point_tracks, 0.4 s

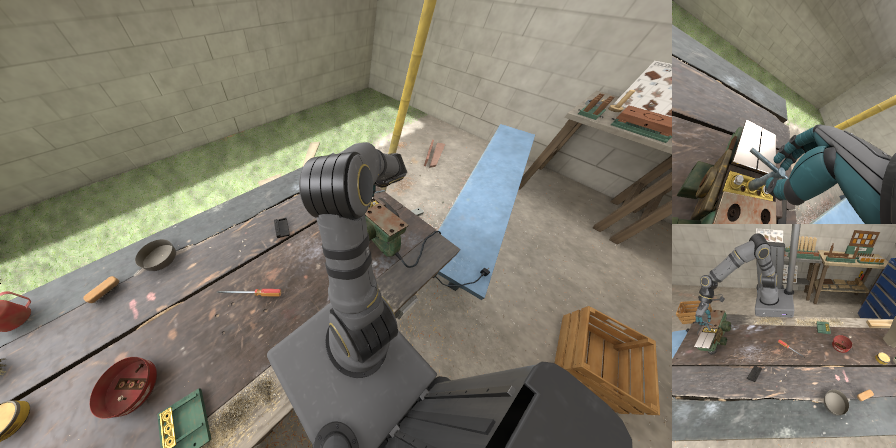R 119 -110 793, 0 62 79, -13 -78 61, 19, tips 13 24 104, 20 55 105, 6 56 105. Base. Head -38 52. Camera 1560, 0 -62 -78
0: (373.2, 164.1, 0.699)
1: (369.9, 195.9, 0.781)
2: (367.5, 188.3, 0.805)
3: (0.013, 0.024, 0.104)
4: (0.020, 0.055, 0.105)
5: (0.006, 0.056, 0.105)
base: (0.000, 0.000, 0.000)
head: (-0.669, 0.899)

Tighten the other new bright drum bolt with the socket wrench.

0: (373.4, 166.4, 0.709)
1: (370.6, 198.3, 0.789)
2: (367.3, 190.5, 0.815)
3: (0.013, 0.023, 0.104)
4: (0.020, 0.057, 0.105)
5: (0.006, 0.057, 0.105)
head: (-0.667, 0.899)
